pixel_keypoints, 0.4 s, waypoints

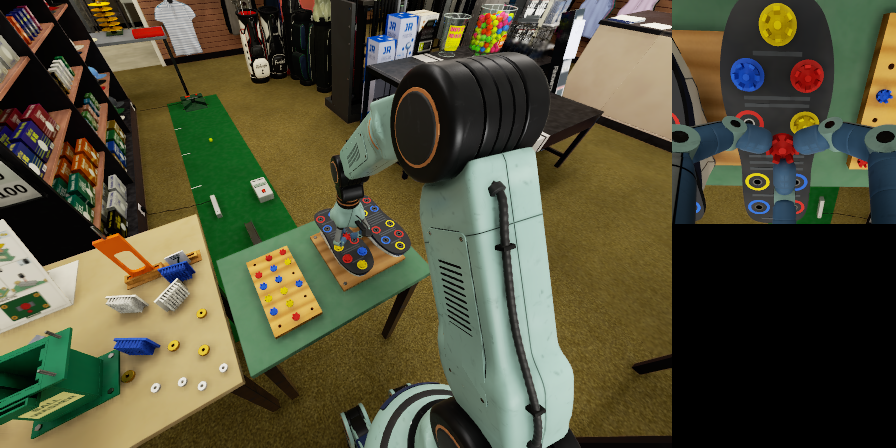R 31 42 760, 0 66 75, -100 1 -1, 19, tips 0 -19 132, 15 8 131, -14 9 131. Base. Camera 773, 0 -66 -76

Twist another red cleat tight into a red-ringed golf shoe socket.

R520472534520512533514515526t500506497i492496495m508495495
